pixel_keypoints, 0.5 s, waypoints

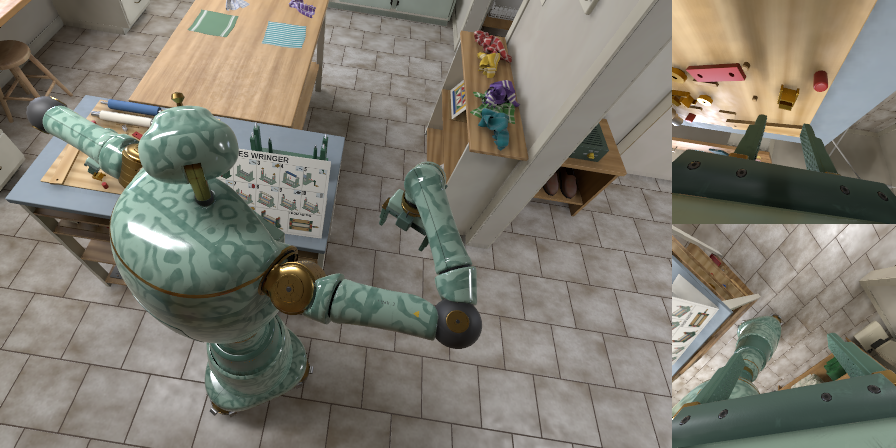R 171 23 966, -8 54 84, 80 54 -27, 110. L -894 -217 1400, -65 26 72, -27 80 -54, 45. Base. Camera 1219, 9 -54 -84

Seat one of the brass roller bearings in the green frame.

R577472500 L272410537261436535271418534 B500500500
